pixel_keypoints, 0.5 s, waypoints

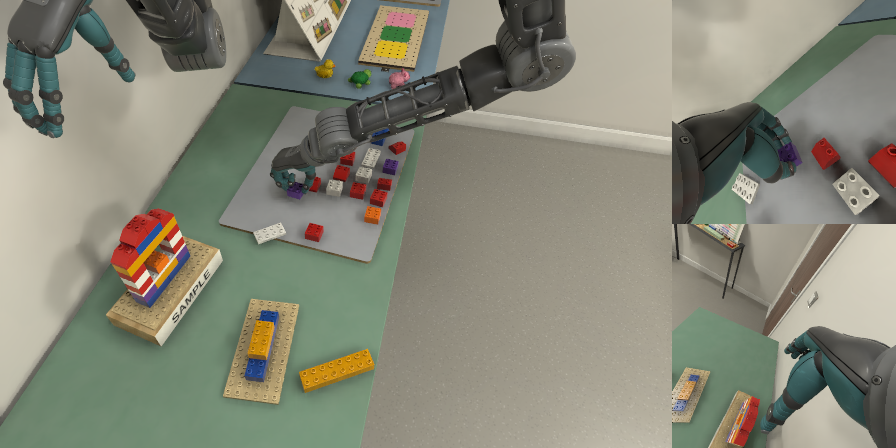R -288 -148 550, 1 64 77, -47 68 -56, 96, tips 15 -12 123, 21 106 124, 4 106 125, -13 107 122. L -90 -85 1052, 0 65 76, 92 30 -26, 25, tips 15 -26 124, 24 -66 125, 6 -67 125, -10 -40 63. Base. Camera 800, 0 -64 -77

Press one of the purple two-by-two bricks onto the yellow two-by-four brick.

R206156499 L444415405456482415442477410t505462483i497522492m499519492r500499496 B500500500
